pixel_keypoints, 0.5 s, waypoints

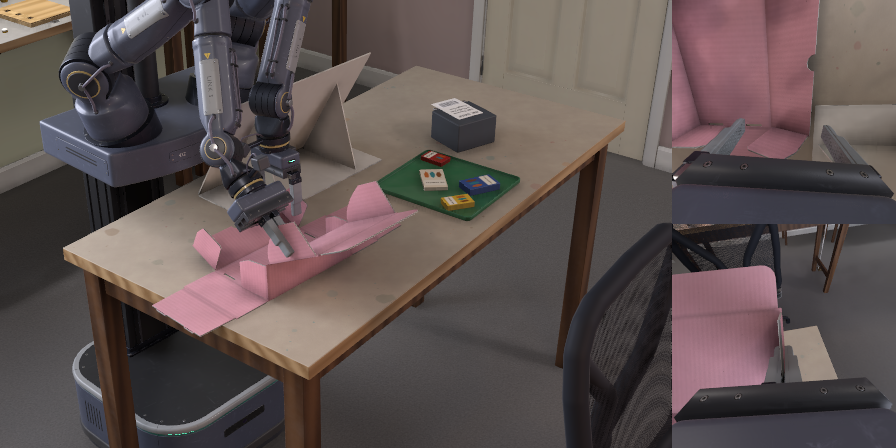R -84 44 1856, 57 81 -16, -69 36 -63, 2. L -121 -49 2155, 5 90 44, -65 -30 70, 110. Base. Camera 1897, 0 -87 -50

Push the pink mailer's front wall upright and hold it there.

R416462503455538502449543504 L439388509425453509462480509 B500500500
